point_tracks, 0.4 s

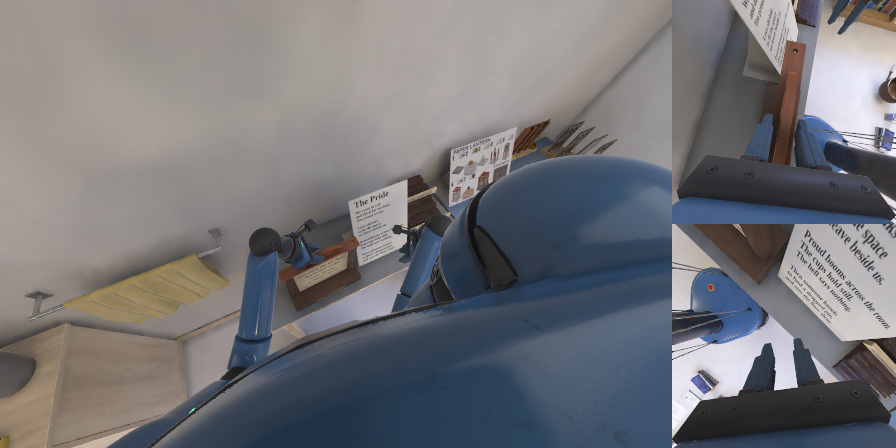R 251 117 830, -19 49 85, 19 -83 52, 28. L -63 99 726, 47 24 85, 46 75 -47, 32. Base. Camera 964, 0 -53 -85
0: (419.4, 241.0, 0.728)
1: (402.6, 260.6, 0.818)
2: (402.9, 248.8, 0.843)
10: (291.9, 248.1, 0.625)
11: (319.0, 260.2, 0.714)
12: (312.2, 247.0, 0.739)
base: (0.000, 0.000, 0.000)

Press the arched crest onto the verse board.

0: (419.4, 241.1, 0.728)
1: (402.5, 260.6, 0.818)
2: (402.9, 248.8, 0.843)
10: (291.5, 247.2, 0.618)
11: (320.7, 263.3, 0.700)
12: (310.2, 242.9, 0.738)
base: (0.000, 0.000, -0.001)
